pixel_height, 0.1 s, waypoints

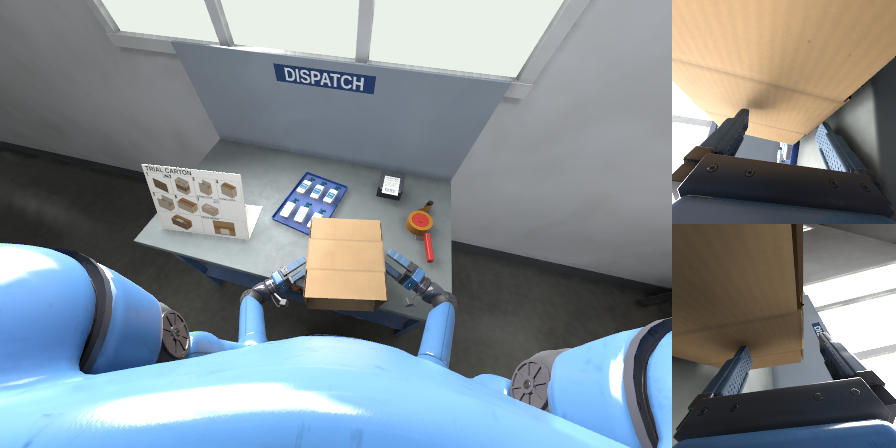R 184 741 320, -76 -6 65, 7 -100 -1, 94. L -126 835 333, 81 1 58, -1 100 0, 94. Base. Camera 901, 0 84 54, 100 0 0

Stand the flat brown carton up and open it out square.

R383263114500500495501 L303265066501500500499 B500500500
